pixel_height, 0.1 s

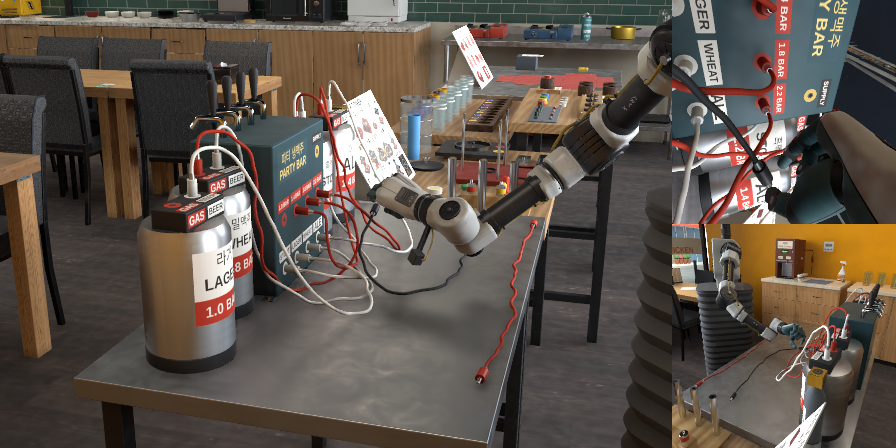R 94 502 1749, -23 36 91, -80 -60 4, 12, tips 15 28 124, 15 65 125, 6 44 74, -10 40 66, -22 39 59. Base. Camera 630, 0 30 95, 100 0 0

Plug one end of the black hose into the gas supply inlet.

R375207117500500500501t500500500i500500500m500500500r500500500l500500500 B500500500
